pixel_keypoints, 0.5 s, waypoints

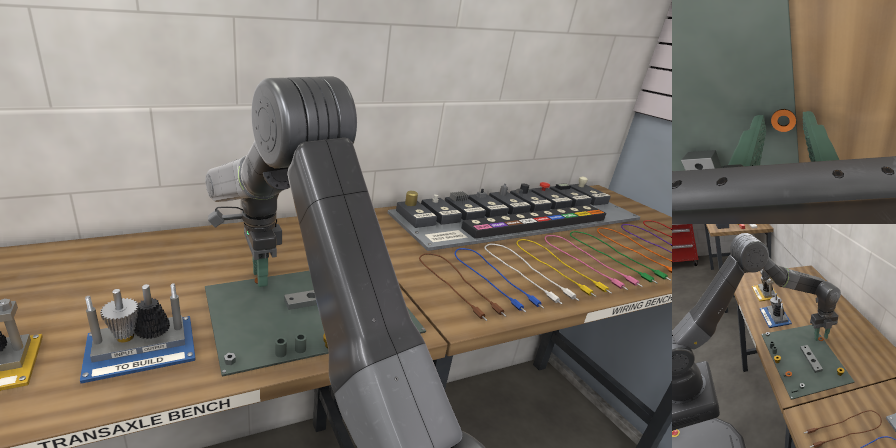R -165 111 979, -6 89 44, -35 -44 83, 38. Base. Camera 564, 6 -89 -45

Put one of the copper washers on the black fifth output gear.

R423504500425580517423573485 B501499500
